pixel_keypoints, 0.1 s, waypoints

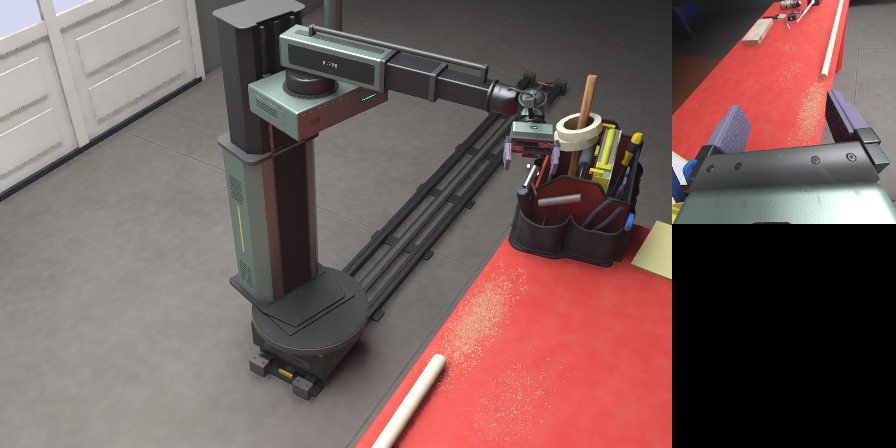R 446 -139 1647, -17 81 -57, -98 -10 15, 94. Base. Camera 1233, -1 -78 -62

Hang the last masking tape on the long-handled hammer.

done
